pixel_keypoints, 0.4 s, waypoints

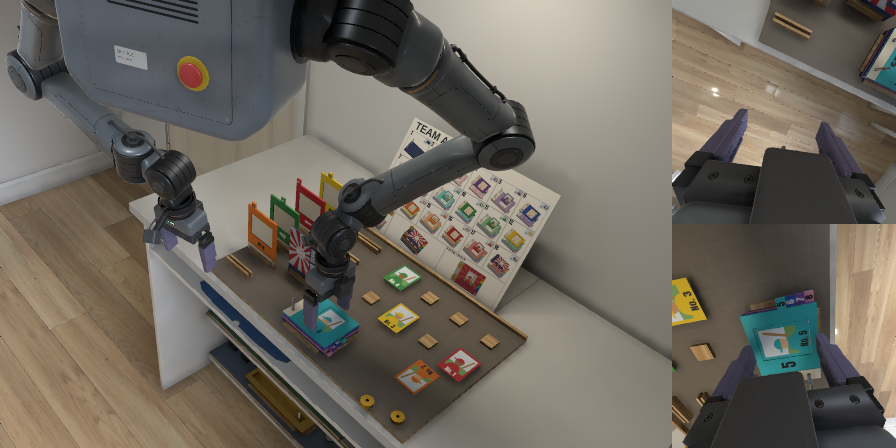R -18 182 1402, -8 79 61, -72 37 -58, 83. L -292 58 1359, 1 70 71, 83 40 -40, 94. Base. Camera 1053, 8 -79 -60

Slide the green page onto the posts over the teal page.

R498493453506557446481574464 L344478500 B500500500
